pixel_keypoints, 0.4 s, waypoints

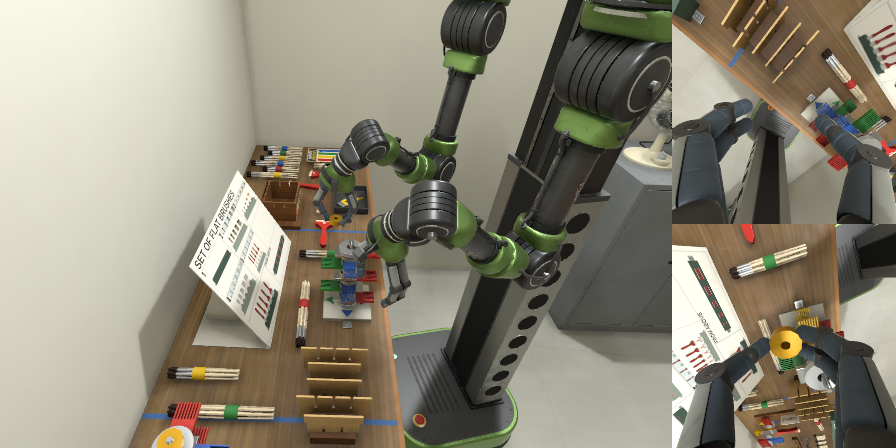R -1 -18 1008, -4 81 59, 98 14 -12, 27, tips 0 -22 145, 12 22 146, -12 22 146. L 79 122 768, -14 81 57, -61 -53 60, 69, tips 0 43 145, 12 -42 147, -12 -42 147. Base. Camera 808, 4 -81 -59

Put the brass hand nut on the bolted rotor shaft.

R520442392511510390522504410t500509497i500493498m500492497 L550520498523569500555613495t500500500i500500500m500499500 B500499500
